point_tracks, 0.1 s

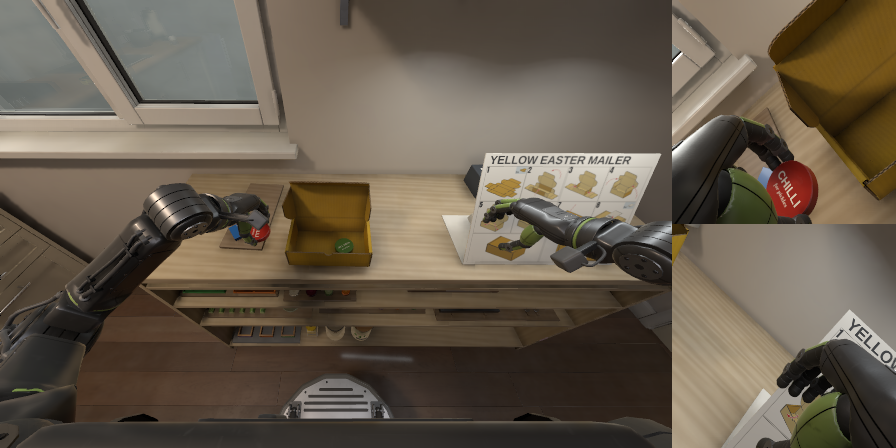R 362 18 501, -9 37 92, -23 -91 35, 50, tips 15 15 125, 21 80 125, 4 79 125, -13 80 121, -28 82 109. L -187 14 536, 2 58 81, -15 81 -57, 49, tips 15 -15 125, 24 -78 125, 7 -79 126, -10 -43 56, -22 -42 51. Base. Head 0 49. Camera 1407, 0 -66 -75
0: (548.4, 207.3, 0.391)
1: (504.3, 245.5, 0.489)
2: (489.3, 216.8, 0.514)
3: (0.015, 0.015, 0.125)
4: (0.021, 0.080, 0.125)
5: (0.004, 0.079, 0.125)
6: (-0.013, 0.080, 0.121)
7: (-0.028, 0.082, 0.109)
10: (238.1, 194.4, 0.439)
11: (251.7, 240.9, 0.517)
12: (261.7, 217.4, 0.556)
13: (0.015, -0.015, 0.125)
14: (0.024, -0.078, 0.125)
15: (0.007, -0.079, 0.126)
16: (-0.010, -0.043, 0.056)
17: (-0.022, -0.042, 0.051)
base: (0.000, 0.000, 0.000)
head: (-0.001, 0.848)

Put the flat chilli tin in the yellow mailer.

0: (555.5, 210.4, 0.385)
1: (508.8, 248.0, 0.484)
2: (493.8, 218.8, 0.508)
5: (0.004, 0.080, 0.125)
6: (-0.012, 0.080, 0.122)
7: (-0.028, 0.083, 0.109)
10: (239.7, 195.5, 0.430)
11: (254.1, 239.5, 0.513)
12: (262.0, 220.7, 0.544)
13: (0.016, -0.028, 0.123)
14: (0.023, -0.073, 0.125)
15: (0.007, -0.073, 0.124)
17: (-0.021, -0.041, 0.052)
base: (-0.010, -0.006, 0.002)
head: (-0.002, 0.847)
